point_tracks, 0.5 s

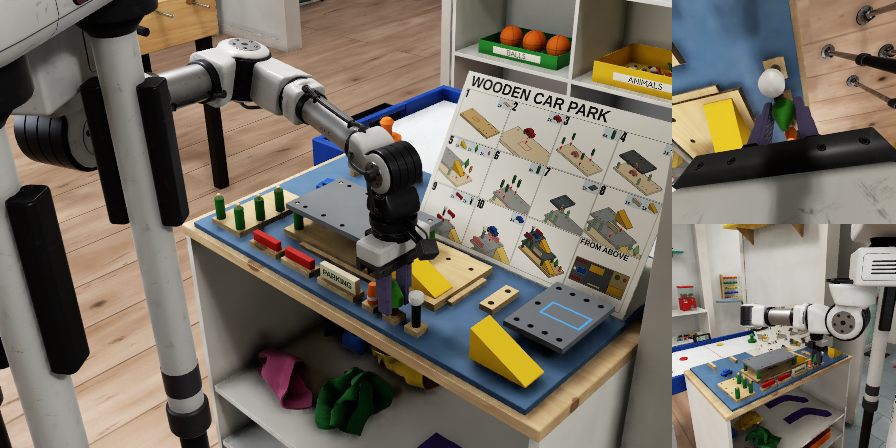R 88 117 1238, 4 87 48, -72 36 -59, 28. Base. Camera 757, -4 -87 -49
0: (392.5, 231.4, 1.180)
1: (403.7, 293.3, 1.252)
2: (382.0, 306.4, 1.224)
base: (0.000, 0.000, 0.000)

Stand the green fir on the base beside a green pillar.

0: (392.8, 207.6, 1.163)
1: (397.8, 275.4, 1.227)
2: (388.8, 280.7, 1.215)
